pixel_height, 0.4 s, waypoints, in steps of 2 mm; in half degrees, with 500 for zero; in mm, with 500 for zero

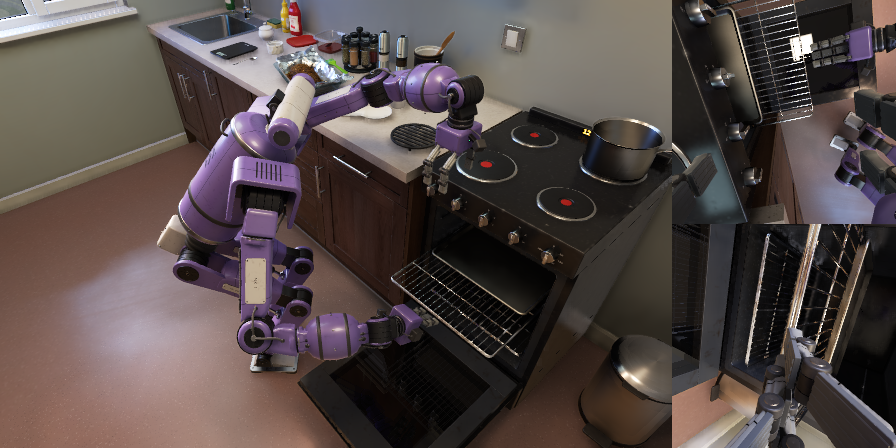R 239 1129 838, 67 50 55, 39 -87 31, 0. L 289 688 977, 0 100 0, -78 0 -63, 128. Camera 1708, -3 65 76, 100 5 0

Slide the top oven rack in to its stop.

R433310285496500504501 L451177510500502500500
